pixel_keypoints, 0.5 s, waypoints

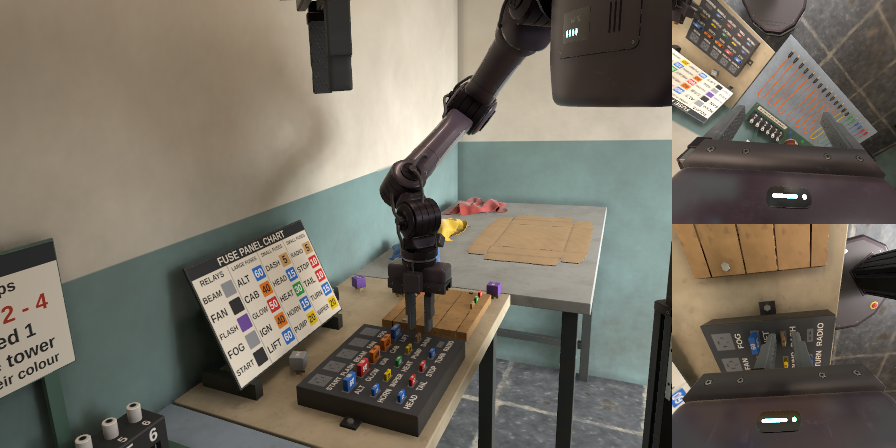R 162 191 1001, 5 97 23, 88 6 -47, 22. L -6 -143 516, 6 97 23, 16 22 -96, 110. Base. Camera 498, -5 -97 -24

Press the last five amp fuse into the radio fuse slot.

R630524641620601636639605639 L486113501 B500500500
